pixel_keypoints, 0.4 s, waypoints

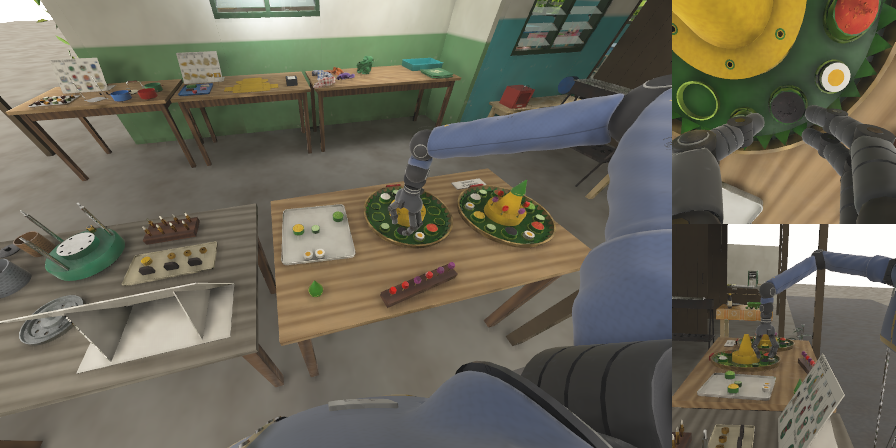R 276 4 962, 0 69 72, 61 57 -55, 47, tips 0 -35 177, 15 35 178, -15 34 178. Base. Camera 1548, 0 -69 -72

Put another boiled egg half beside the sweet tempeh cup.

R553462450544490452552502455t500506499i500496499m500496499 B500500500
